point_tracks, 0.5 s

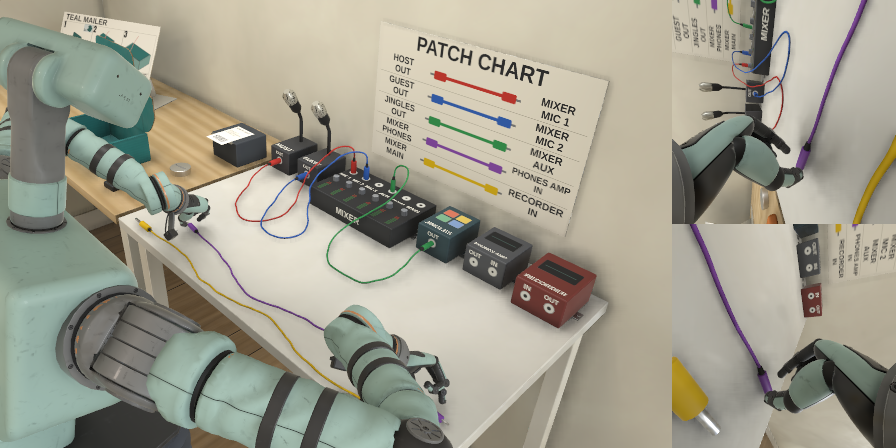R 158 290 958, 38 92 13, 73 -38 57, 13, tips 13 21 105, 13 57 106, 5 37 62. L -340 -8 1405, -33 44 84, -80 34 -49, 14, tips 13 -21 104, 13 -58 106, 5 -37 62. Base. Camera 1554, 3 -85 -53
0: (405.8, 336.4, 0.943)
1: (426.6, 408.4, 0.949)
2: (439.6, 397.0, 0.968)
3: (0.013, 0.021, 0.105)
4: (0.013, 0.057, 0.106)
5: (0.005, 0.037, 0.062)
10: (198.3, 195.4, 1.305)
11: (184.9, 222.1, 1.397)
12: (197.9, 217.3, 1.414)
13: (0.013, -0.021, 0.104)
14: (0.013, -0.058, 0.106)
15: (0.005, -0.037, 0.062)
base: (0.000, 0.000, 0.000)

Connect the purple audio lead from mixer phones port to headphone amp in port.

0: (404.4, 344.5, 0.952)
1: (424.9, 415.7, 0.958)
2: (437.9, 404.3, 0.977)
5: (0.005, 0.036, 0.062)
10: (199.0, 202.0, 1.313)
11: (185.6, 228.1, 1.405)
12: (198.6, 223.3, 1.422)
14: (0.013, -0.057, 0.106)
